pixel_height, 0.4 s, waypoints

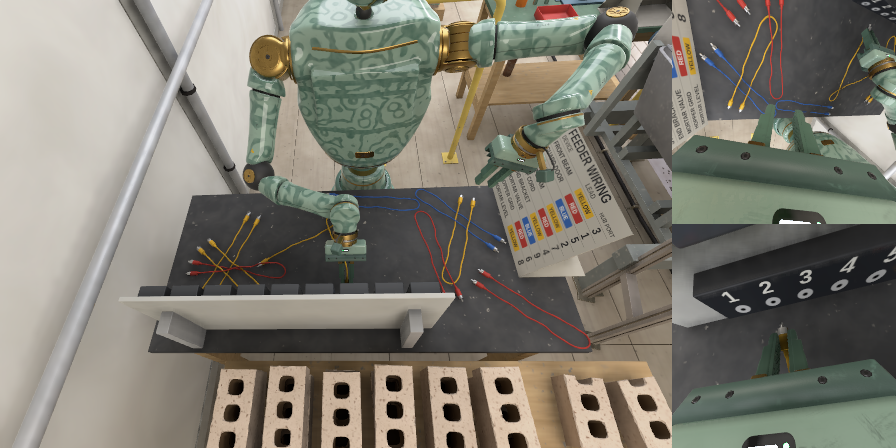R -32 886 329, -1 73 -68, -100 0 2, 12. L 321 657 495, -34 94 2, -94 -34 5, 26. Base. Camera 969, -6 86 51, 100 7 0

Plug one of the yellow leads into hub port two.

R346281083500500500488 L485179312 B500500500
